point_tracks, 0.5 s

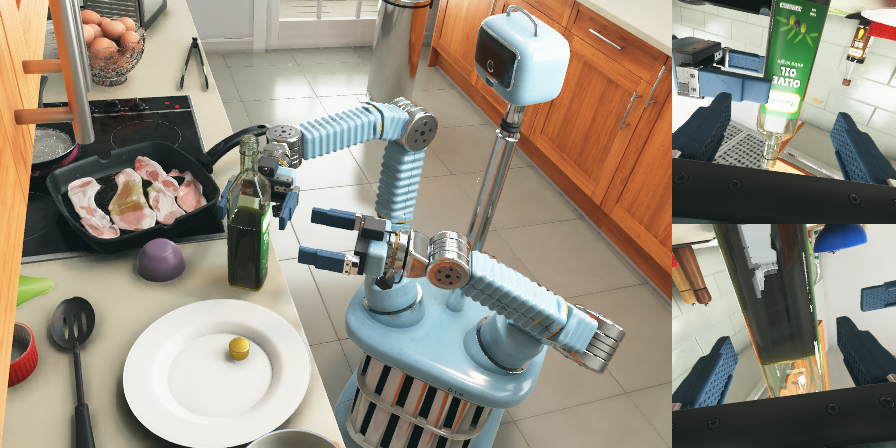R -140 -16 1025, -17 60 -78, 98 17 -8, 94. L -38 18 993, -98 -18 7, -17 60 -78, 94. Camera 1670, 10 -78 -62
0: (270.0, 175.0, 1.119)
1: (219.1, 207.6, 1.030)
2: (284.9, 219.2, 1.021)
10: (384.3, 247.5, 0.985)
11: (304.4, 256.6, 0.949)
12: (318.1, 213.4, 1.038)

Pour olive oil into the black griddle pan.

0: (279.2, 154.4, 1.177)
1: (231.8, 183.7, 1.088)
2: (294.3, 194.3, 1.078)
10: (384.3, 247.4, 0.985)
11: (304.4, 256.5, 0.948)
12: (318.1, 213.3, 1.038)
